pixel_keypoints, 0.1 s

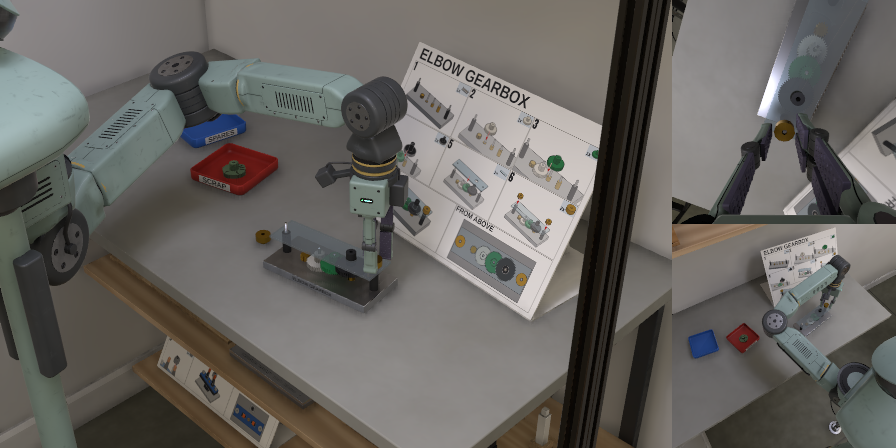R 57 45 1557, 2 83 55, 28 -54 80, 30. Base. Camera 981, -2 -83 -55

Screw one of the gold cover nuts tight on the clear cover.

R537439499541558496533526502 B500500500
